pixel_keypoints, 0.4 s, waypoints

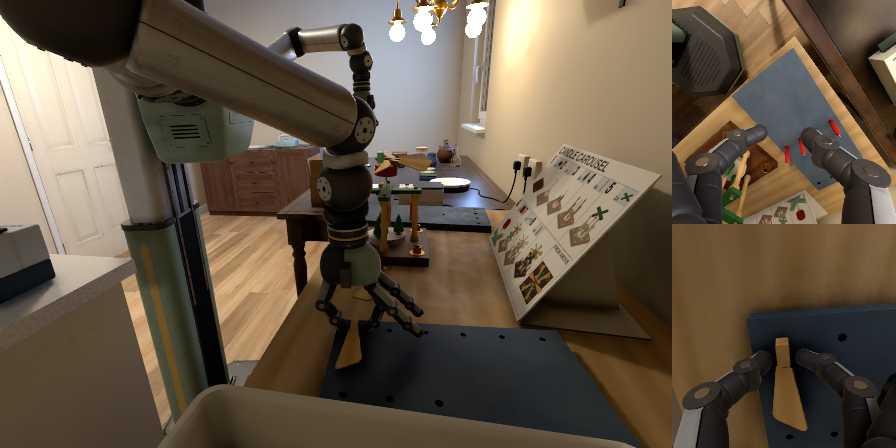R 29 162 549, 7 94 34, 99 -2 -16, 21, tips 0 -20 145, 23 103 129, 0 18 147, -23 99 132. L 95 -303 1171, 6 95 32, 84 -22 50, 30, tips 0 25 145, 23 -102 129, 0 -23 147, -23 -101 130. Base. Camera 371, -5 -95 -32

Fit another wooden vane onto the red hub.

R513548501507646500527648502t500505500i500500500m500495500r500503497 L525313500533367502519369498t500500500m500500500r500499499 B500500500
